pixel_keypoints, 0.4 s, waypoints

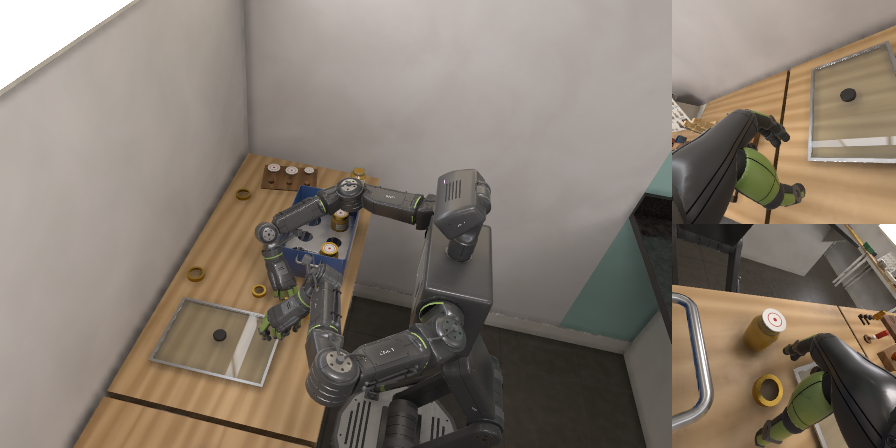R -161 229 1647, -8 73 68, 54 61 -59, 96, tips 15 -12 123, 23 105 125, 6 104 125, -10 40 66, -22 39 59. L -144 285 1358, -8 73 68, 95 -15 28, 58, tips 15 -10 125, 24 -83 126, 6 -84 125, -10 -40 66, -21 -39 60. Base. Camera 1348, 9 -73 -68

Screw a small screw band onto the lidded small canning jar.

R450570504442592500456622507t500517502i501488501m500490500r500500499l500500500 L446616500459653500431663500t500500500i500500500m500500500l500500500 B500500500
